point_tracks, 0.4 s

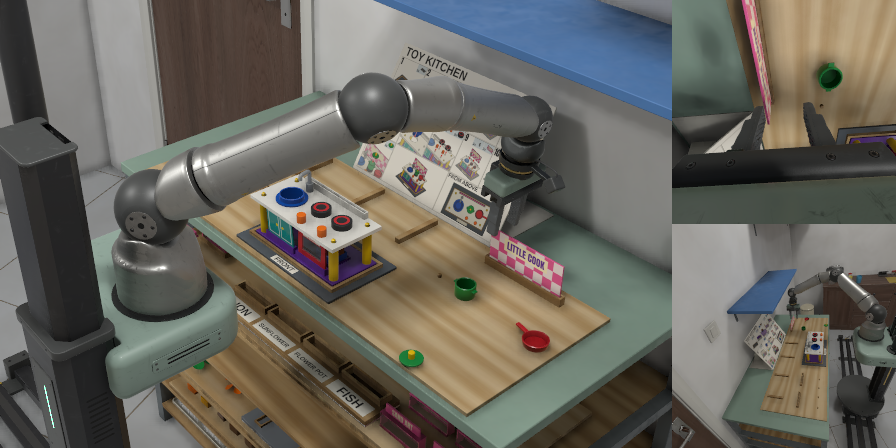R 303 -2 1747, -8 77 63, -77 35 -54, 44. Base. Camera 1094, 0 -84 -55
0: (515.8, 168.2, 1.671)
1: (514.2, 215.8, 1.764)
2: (490.3, 228.2, 1.729)
base: (0.000, 0.000, 0.000)

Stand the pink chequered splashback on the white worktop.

0: (542.2, 173.4, 1.667)
1: (545.7, 225.0, 1.750)
2: (522.2, 237.6, 1.716)
